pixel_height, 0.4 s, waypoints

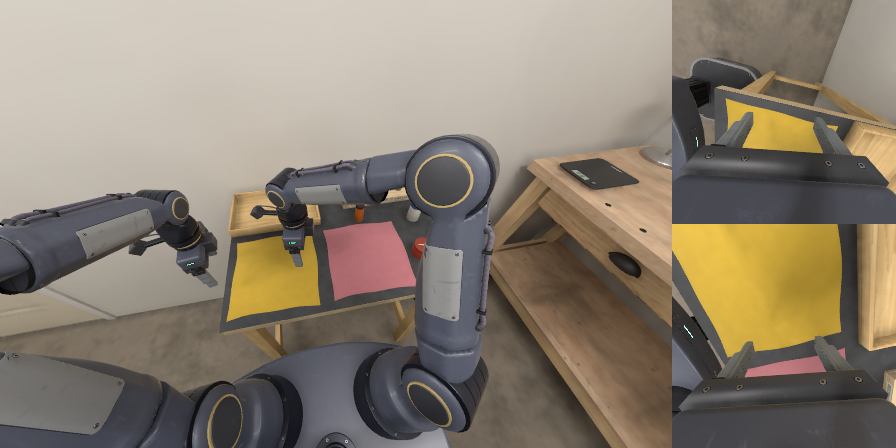R -101 537 358, 1 100 0, 0 0 100, 87. L -329 528 293, 0 100 0, -34 0 94, 87. Base. Head -10 50. Camera 618, 0 77 64, 100 0 0

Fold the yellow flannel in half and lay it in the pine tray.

R302257047500480500500 L233269045501519500500 B500500500 E501500
